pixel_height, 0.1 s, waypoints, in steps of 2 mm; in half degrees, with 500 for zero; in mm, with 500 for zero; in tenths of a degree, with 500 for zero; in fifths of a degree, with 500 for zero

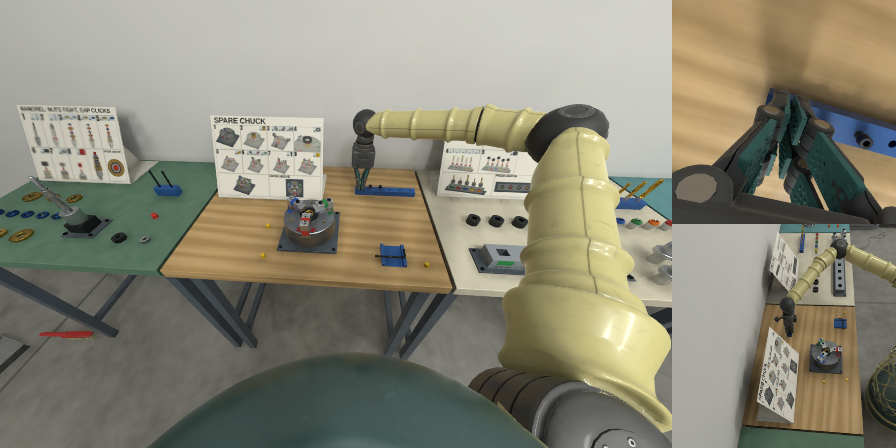R 99 516 748, 0 100 0, 100 0 -6, 3. Base. Head -15 45. Camera 1426, 0 71 71, 100 0 0

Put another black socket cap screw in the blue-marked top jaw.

R360179461500500499497 B500500500 E505498
